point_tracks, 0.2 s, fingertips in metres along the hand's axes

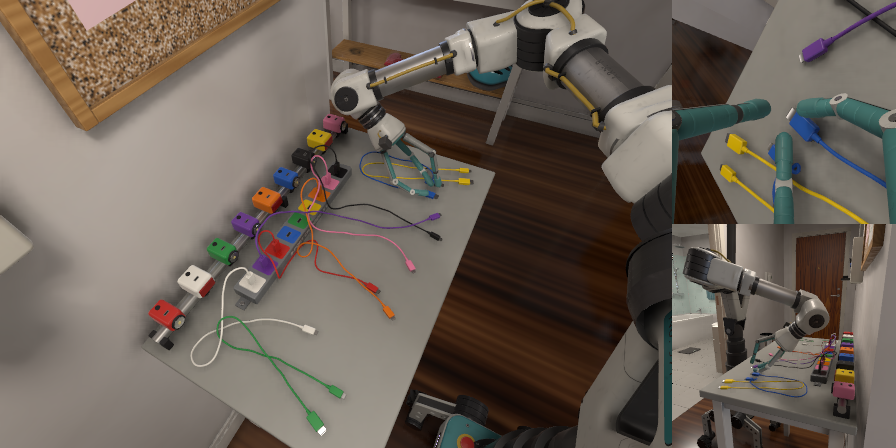R 226 -92 879, 67 68 30, -57 21 79, 25, tips 0 -19 199, 16 9 199, -16 9 199. Base. Camera 681, -4 -62 -79
0: (398.4, 147.5, 0.843)
1: (436.9, 181.8, 0.861)
2: (422.3, 187.4, 0.896)
3 thumb: (0.000, -0.019, 0.199)
4 index: (0.016, 0.009, 0.199)
5 middle: (-0.016, 0.009, 0.199)
base: (0.000, 0.000, 0.000)

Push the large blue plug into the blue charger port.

0: (397.6, 153.0, 0.859)
1: (435.5, 186.4, 0.877)
2: (420.9, 191.8, 0.914)
3 thumb: (0.000, -0.020, 0.199)
4 index: (0.017, 0.010, 0.199)
5 middle: (-0.017, 0.009, 0.199)
